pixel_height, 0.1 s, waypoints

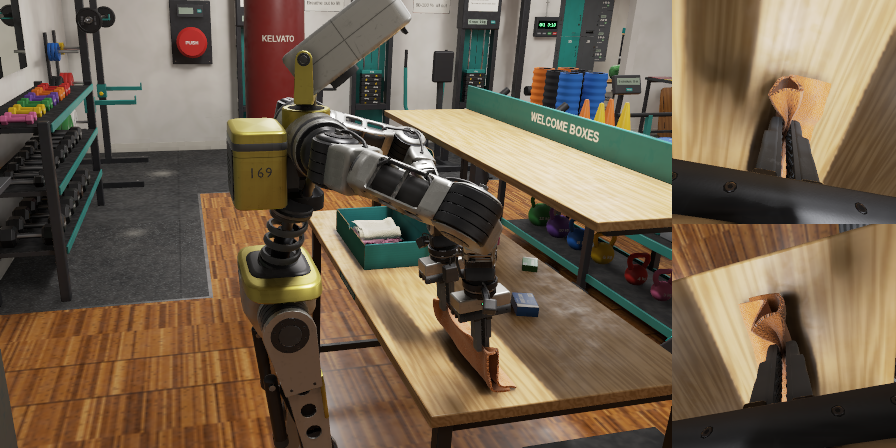R 315 660 1157, 12 99 3, -96 13 -23, 6. L 272 660 1340, 12 99 3, 96 -13 24, 6. Base. Camera 750, 1 33 94, 100 -2 0

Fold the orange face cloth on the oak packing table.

R466358060501500496498 L432316060502500493498 B500500500
